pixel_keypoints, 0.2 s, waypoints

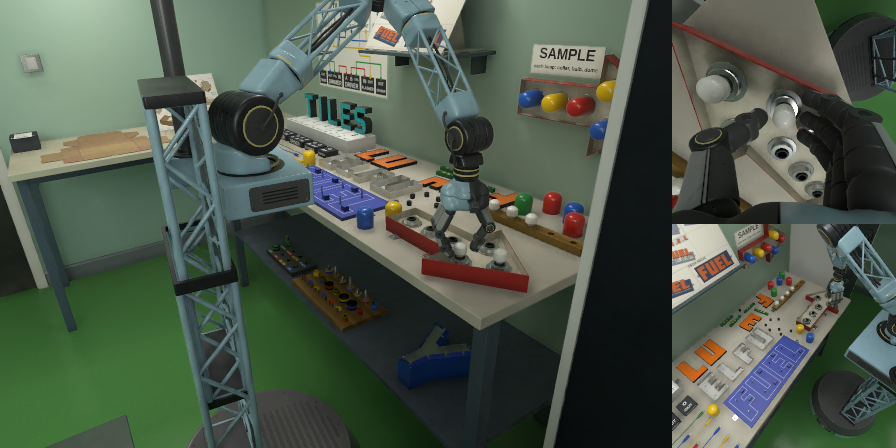R 317 50 1184, 5 91 41, -100 2 7, 43, tips 0 -35 176, 30 31 178, 0 32 178, -30 31 178. Camera 630, -4 -91 -42

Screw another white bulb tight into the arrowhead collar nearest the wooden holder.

R626459499635526499612526498t500500500i500500500m500500499r500500499
